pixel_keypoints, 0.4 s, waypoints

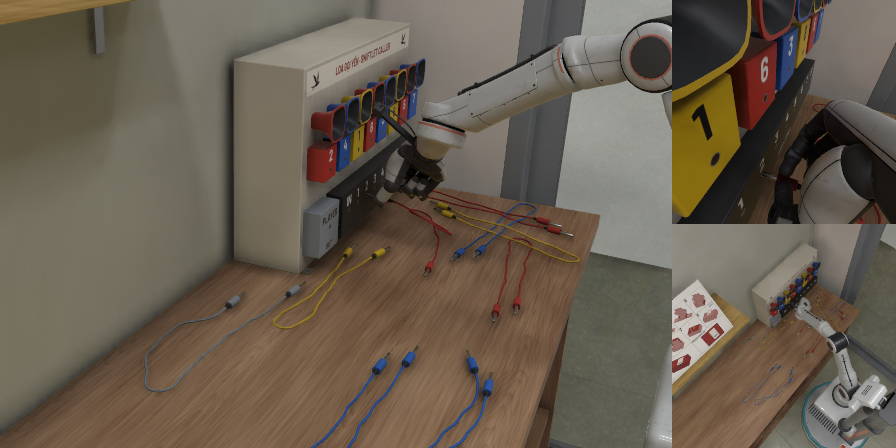R 88 -47 1756, -50 72 47, 33 -35 88, 0, tips 23 52 154, 26 78 157, 9 64 89, -14 61 80, -31 59 73. Base. Camera 684, 4 -93 -37

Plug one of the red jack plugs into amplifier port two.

R567397502534466500538460503t505524487i505479486m500500500r500500500l501500500 B500500500
